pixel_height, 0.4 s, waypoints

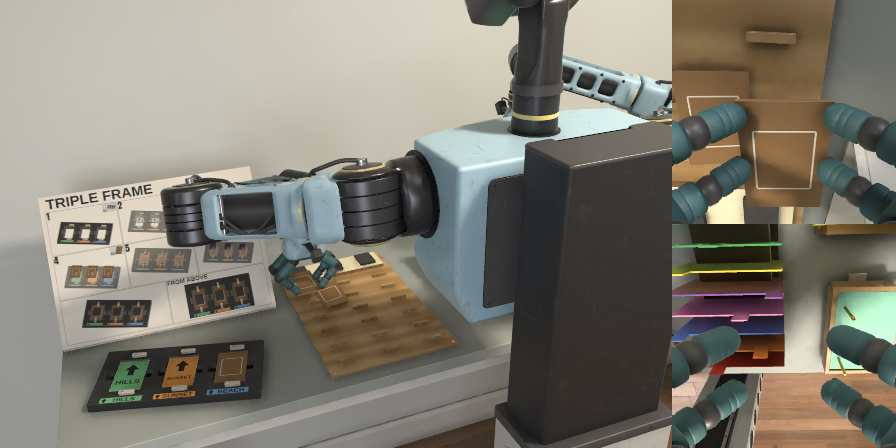R 345 486 1248, -1 100 0, 95 1 32, 45, tips 19 -30 115, 19 30 115, -19 30 115, -19 -30 115. L -96 683 1155, 0 100 0, -93 0 -37, 39, tips 19 28 113, 19 -27 113, -19 -27 113, -19 28 113. Base. Camera 726, -2 42 91, 100 5 0

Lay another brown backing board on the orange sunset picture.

R517170240i500499500m500500500r500500500 L243313061484518500485t500498499i500503499m500504499r500495498 B500500500
